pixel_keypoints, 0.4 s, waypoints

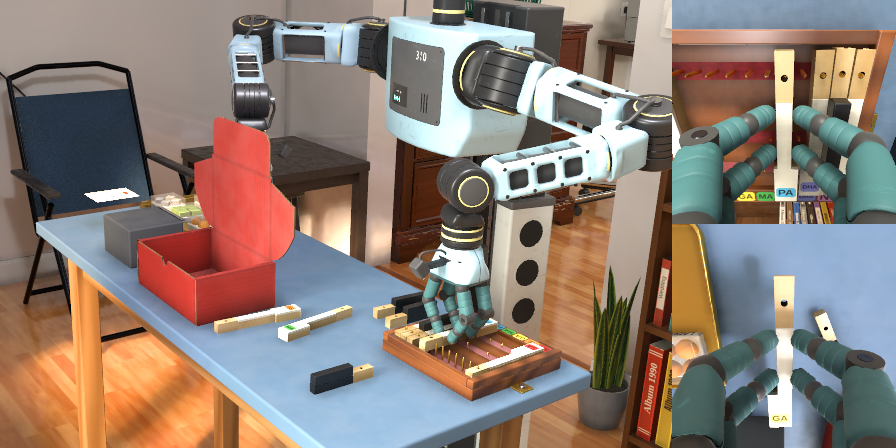R -168 -25 1776, -3 95 31, 61 26 -74, 7, tips 19 -11 130, 19 12 131, -19 12 131, -19 -11 131. L 177 155 1335, -2 95 31, -58 -27 77, 12, tips 19 14 130, 19 -14 130, -19 -14 131, -19 14 131. Base. Camera 595, 3 -95 -31

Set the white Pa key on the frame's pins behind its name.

R415390500412477498417481502t500512495i500482491m500482492r500517492 L622524498608631499625645496t500503500i500497500m500496500r500503500 B500500500
